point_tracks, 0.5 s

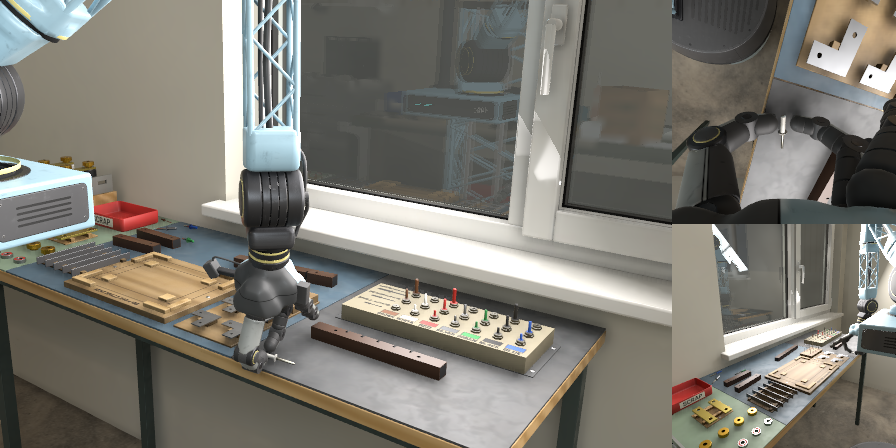R -111 206 1098, -8 87 48, 35 -42 83, 14, tips 0 -20 158, 30 125 157, 0 18 161, -30 123 159. Camera 509, 2 -96 -27
0: (266.6, 290.7, 1.040)
1: (259.4, 360.3, 1.083)
2: (268.9, 347.7, 1.112)
3: (0.000, -0.020, 0.158)
4: (0.030, 0.125, 0.157)
5: (0.000, 0.018, 0.161)
6: (-0.030, 0.123, 0.159)

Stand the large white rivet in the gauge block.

0: (266.8, 293.8, 1.040)
1: (260.7, 362.0, 1.087)
2: (268.3, 351.8, 1.109)
3: (0.000, -0.016, 0.158)
4: (0.030, 0.124, 0.157)
5: (0.000, 0.013, 0.161)
6: (-0.030, 0.125, 0.157)
